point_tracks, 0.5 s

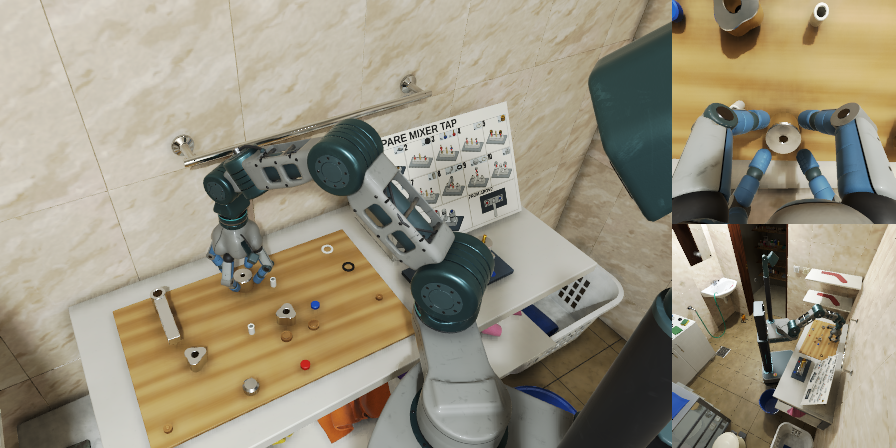R -213 112 1166, -2 74 67, -96 -19 19, 53, tips 0 -36 158, 36 0 157, 0 36 157, -36 0 158. Base. Camera 916, 2 -74 -67
0: (235.1, 233.8, 1.086)
1: (256.2, 275.8, 1.159)
2: (226.2, 269.2, 1.173)
3: (0.000, -0.036, 0.158)
4: (0.036, 0.000, 0.157)
5: (0.000, 0.036, 0.157)
6: (-0.036, 0.000, 0.158)
base: (0.000, 0.000, 0.000)

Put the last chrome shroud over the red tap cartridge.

0: (235.7, 236.6, 1.091)
1: (256.7, 278.3, 1.165)
2: (226.7, 271.6, 1.178)
4: (0.035, 0.000, 0.157)
